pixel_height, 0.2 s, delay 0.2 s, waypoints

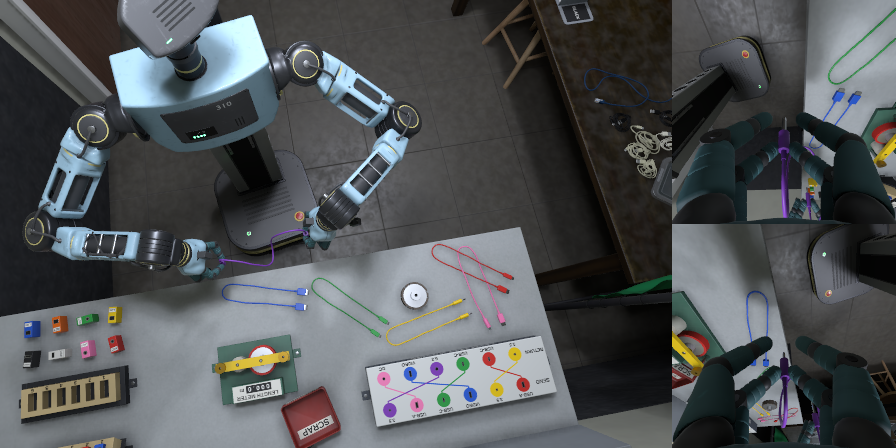R -309 1029 159, 27 96 1, -1 -1 100, 23, tips 19 -19 131, 19 20 131, -19 11 131, -19 -10 131. L -57 1035 239, -30 95 -2, 8 0 -100, 24, tips 19 20 131, 19 -20 131, -19 -12 130, -19 12 130. Base. Camera 1209, 0 97 25, 100 0 0

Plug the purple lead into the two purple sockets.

R212262176499494502500t500499500i500500500m500485493r500515493 L312232174500500500501t500501500i500500500m500516492r500484493 B500500500
